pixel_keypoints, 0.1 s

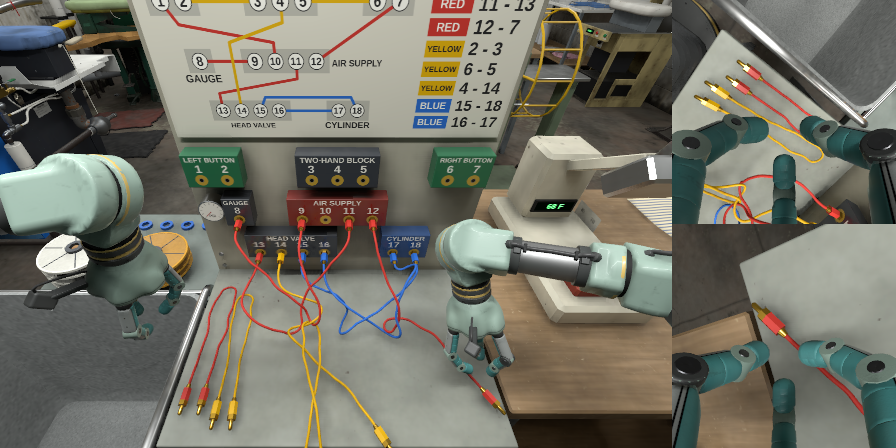R 259 251 594, 24 91 35, -60 -15 79, 26, tips 0 -21 146, 18 10 146, -18 11 146. L -287 138 504, -13 72 68, -93 -33 17, 27, tips 0 22 147, 18 -11 146, -18 -10 146. Base. Head 0 40. Camera 1532, 0 -76 -65

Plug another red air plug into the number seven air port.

R637636535658730509634708523t500500500i500500500m500500499 L290558500300623501327642499t500501500i501500500m500500500 B500500500
